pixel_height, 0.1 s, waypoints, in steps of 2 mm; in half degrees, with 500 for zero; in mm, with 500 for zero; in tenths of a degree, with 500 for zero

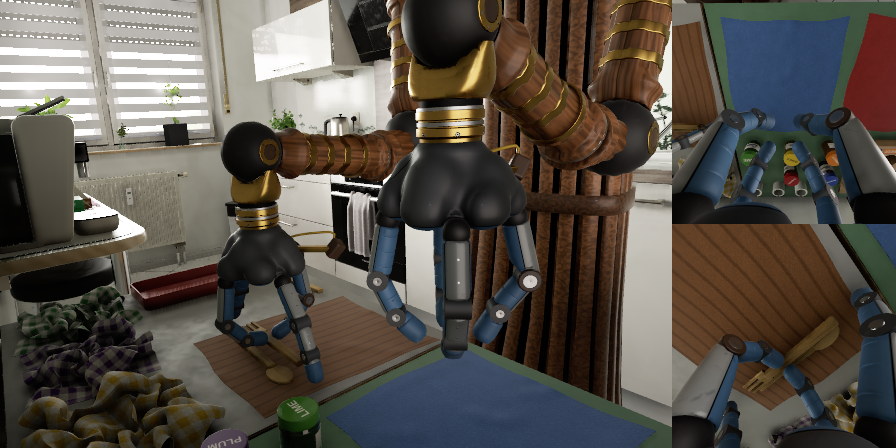R -117 316 634, 0 100 1, -81 1 -59, 8, tips 0 -14 162, 122 0 174, 0 13 162, -130 0 170. L 101 201 420, 0 100 0, 99 0 -15, 44, tips 0 32 179, 31 0 179, 0 -32 179, -32 0 179. Base. Camera 1100, -1 22 98, 100 5 0

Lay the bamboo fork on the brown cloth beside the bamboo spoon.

R269345388499500500492t500502498i500500500m500496497r498500498 L448323449500500500499t500500500i500500500m500500500r500500500
